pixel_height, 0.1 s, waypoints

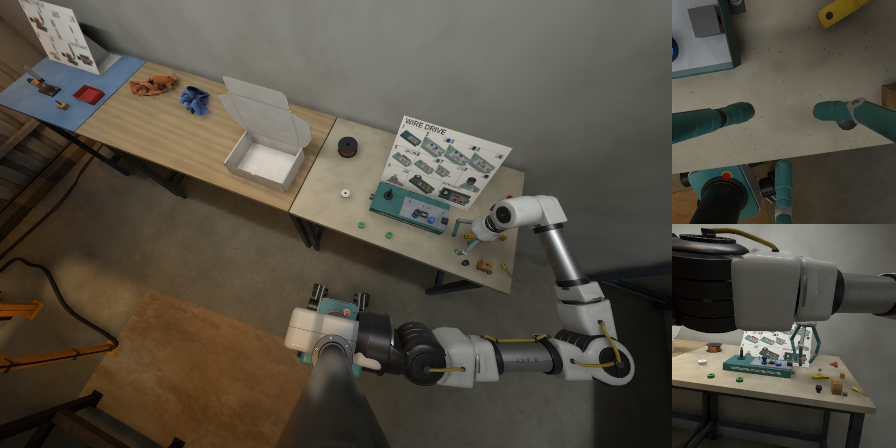R 470 843 242, 0 100 0, 48 0 -88, 56, tips 0 -35 200, 30 17 200, -30 17 200. Base. Camera 955, -1 93 36, 100 1 0

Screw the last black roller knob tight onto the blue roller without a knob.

R467249111500468500503t500499500i501501500m499502500 B499500500
